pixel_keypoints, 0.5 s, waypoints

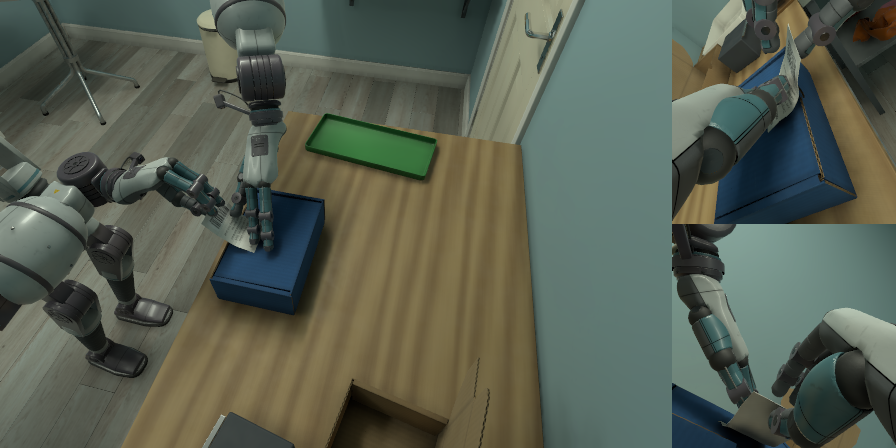R -238 -33 780, 82 53 22, 48 -41 -77, 14, tips 21 41 153, 30 75 155, 5 75 154. L -132 -47 885, 17 62 76, 6 -78 62, 34, tips 72 -128 92, 37 -174 124, 6 -190 126. Base. Camera 1529, 0 -63 -78

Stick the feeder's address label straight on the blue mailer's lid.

R316420501372479501376467501t501500501i500500500m500499500 L427402491446453490443477494t501500500i501496493m500501500 B500500500
